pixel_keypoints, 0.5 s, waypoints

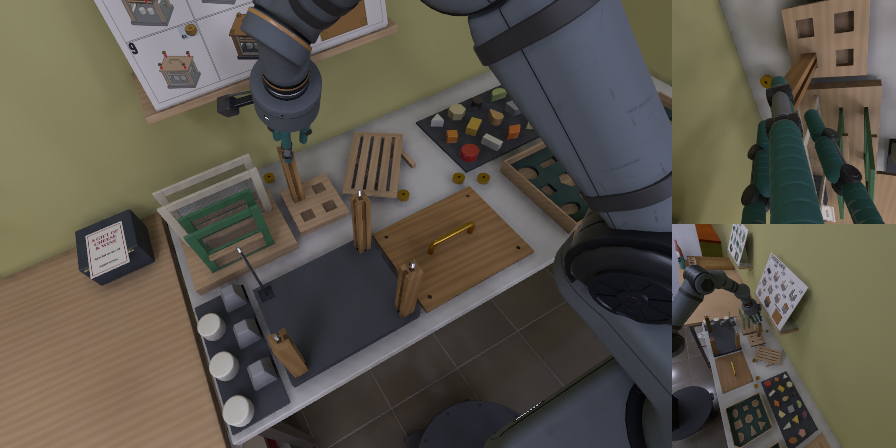R -89 -155 686, -10 22 97, 83 55 -4, 42. Base. Camera 670, -9 -56 -82

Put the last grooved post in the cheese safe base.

R453346572440377562470407558
